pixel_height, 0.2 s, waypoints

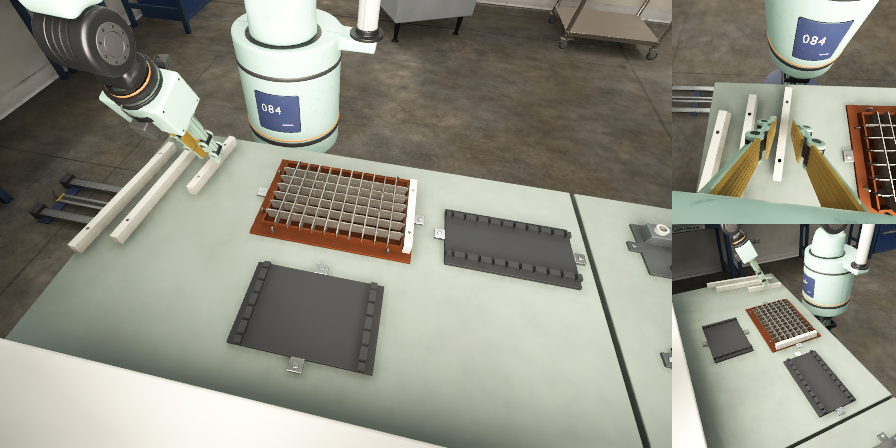R -283 524 611, 14 91 40, 95 0 -32, 30. Camera 581, 2 79 61, 100 -3 0

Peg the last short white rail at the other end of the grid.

R208153046
